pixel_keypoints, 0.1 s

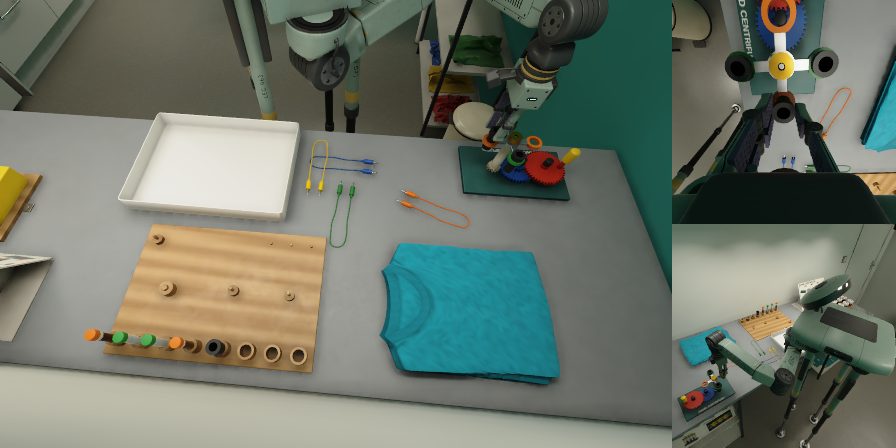R 382 -223 721, 0 45 89, -11 89 -45, 28. Base. Camera 720, 0 -44 -90

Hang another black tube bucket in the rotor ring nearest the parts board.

R688295509660354499660364516 B500500500
